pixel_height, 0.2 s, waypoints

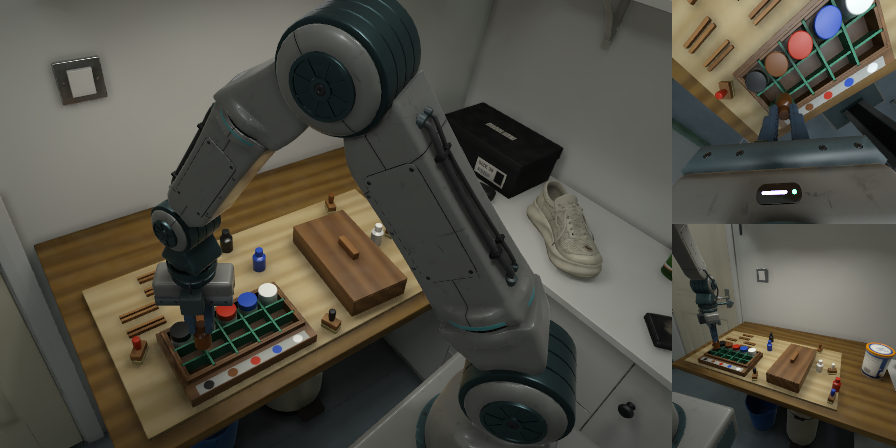R -159 671 511, 0 100 0, 100 0 7, 15. Base. Camera 787, 6 65 76, 100 -9 0

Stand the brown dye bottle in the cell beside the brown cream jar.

R210318104500500500496 B500500500
